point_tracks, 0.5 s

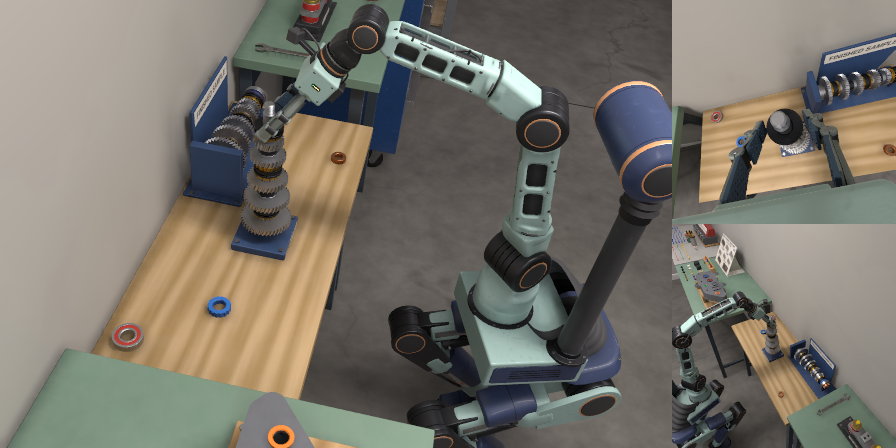R -127 -201 1410, -65 48 59, 17 -66 73, 65. Base. Camera 1136, 9 -73 -68
0: (308.7, 83.4, 1.340)
1: (264.8, 132.5, 1.379)
2: (274.9, 108.2, 1.441)
base: (0.000, 0.000, 0.000)

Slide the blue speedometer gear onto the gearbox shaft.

0: (314.8, 78.4, 1.330)
1: (269.9, 129.2, 1.366)
2: (280.7, 102.5, 1.434)
